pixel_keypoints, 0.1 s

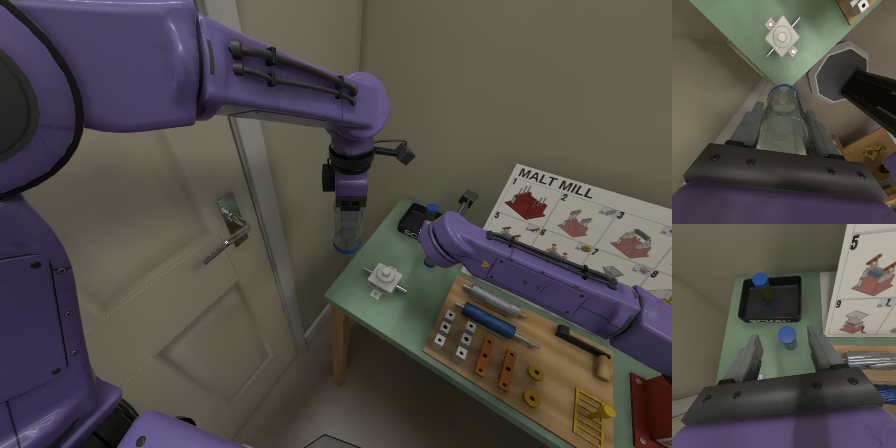R 249 32 648, 30 3 95, 91 31 -29, 64. L 23 -9 516, 0 70 72, 0 72 -70, 55. Base. Camera 623, 0 -70 -72

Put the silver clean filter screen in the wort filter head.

R604527504584516503620534500 L514411500512511507511474493 B500500500
